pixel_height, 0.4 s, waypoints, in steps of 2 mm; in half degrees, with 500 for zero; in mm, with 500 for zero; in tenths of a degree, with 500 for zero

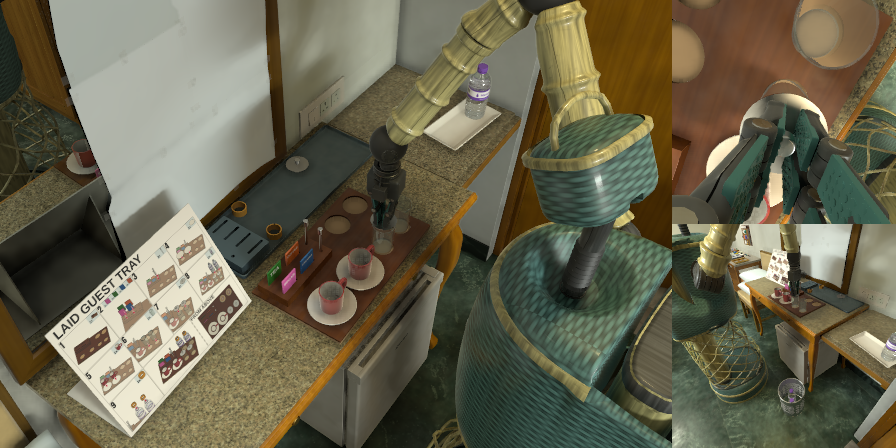R 123 1287 1209, 1 100 0, 90 -1 -43, 10. Base. Camera 2178, 0 74 68, 100 0 0

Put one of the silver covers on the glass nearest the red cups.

R383217440500500500522 B500500500
